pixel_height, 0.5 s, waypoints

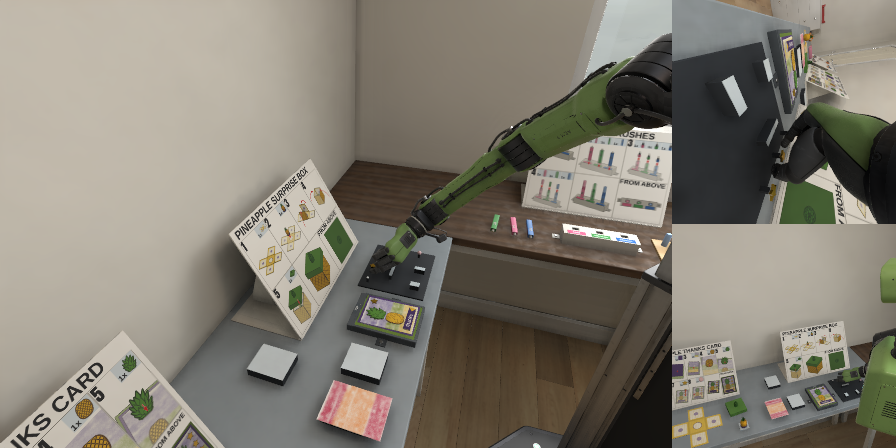R 101 702 897, -69 69 21, -34 -5 -94, 17, tips 15 25 124, 15 70 126, 6 44 74, -10 40 66. Camera 728, -1 53 85, 100 2 0

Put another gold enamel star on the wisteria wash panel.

R375264025500500500486t500508501i500489500m500500500r500500499
